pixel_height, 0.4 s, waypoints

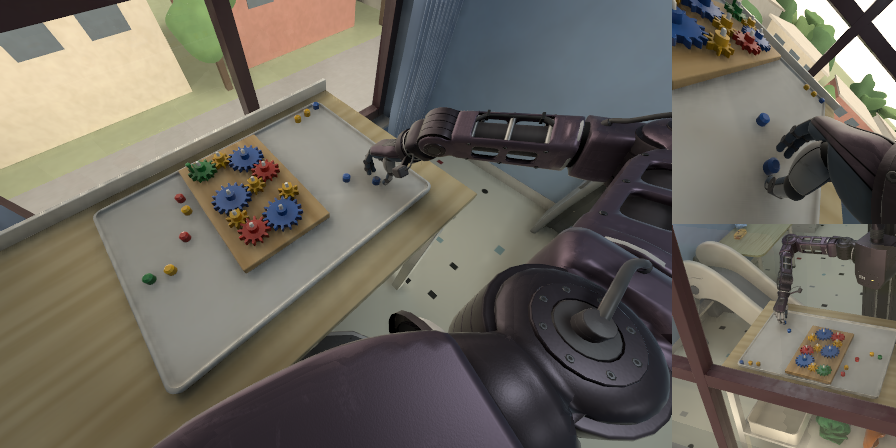R 101 458 414, 0 100 0, -65 0 76, 33, tips 13 16 104, 20 62 105, 5 62 105, -8 34 56, -18 32 50. Base. Camera 493, 0 86 52, 100 0 0

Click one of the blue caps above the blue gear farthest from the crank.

R377178023500499500487t500506500i500492500m500492500r500500500l500500500 B500500500
